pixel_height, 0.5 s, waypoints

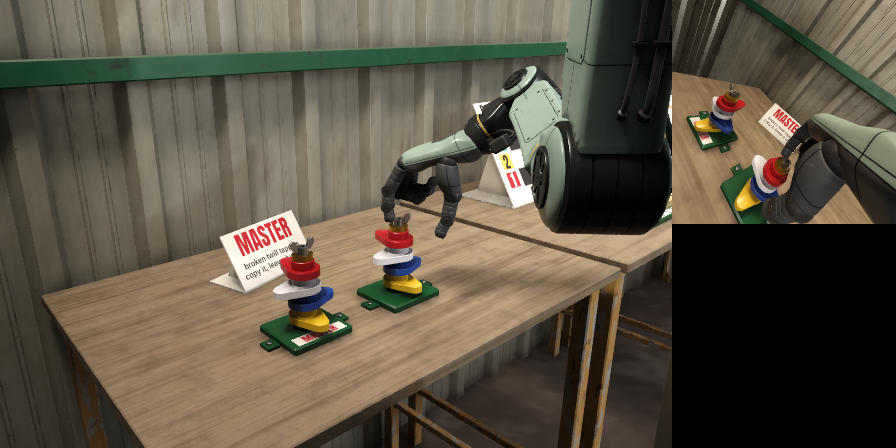R 123 279 875, -19 98 9, -88 -21 43, 47, tips 19 9 149, 23 97 150, 8 52 90, -13 48 80. Base. Camera 427, -1 31 95, 100 3 0

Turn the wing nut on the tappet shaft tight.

R413201175500497499499t500504500i496501500m500500499r500500500 B500500500
